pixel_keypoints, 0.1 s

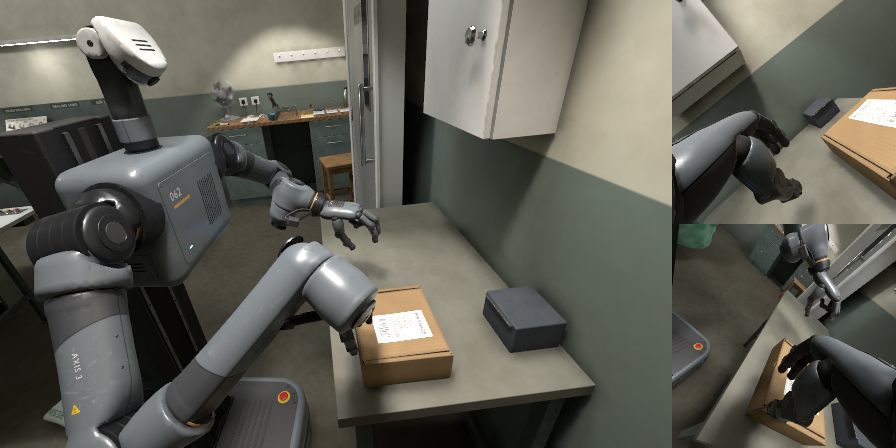R 30 202 570, 18 85 49, 3 -51 86, 43, tips 17 17 124, 26 76 125, 6 77 124, -15 77 121. L 70 44 810, 50 79 35, -86 38 35, 50, tips 16 -13 124, 27 -80 124, 6 -80 125, -13 -40 66. Base. Camera 589, -8 -88 -47

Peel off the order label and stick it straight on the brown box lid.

R522600414528698434530645444t500496500i500503500m500503500r499504500 L503468501513531502538515499t500500500i500500500m500501500r500500500
